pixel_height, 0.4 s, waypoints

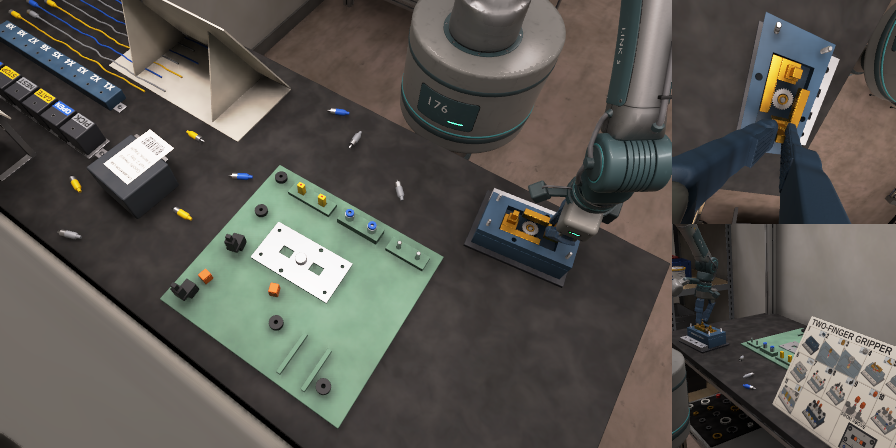R 380 713 394, 11 98 19, 45 -21 87, 10. Base. Camera 810, -1 87 49, 100 1 0

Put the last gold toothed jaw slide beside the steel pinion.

R556227087500500500490
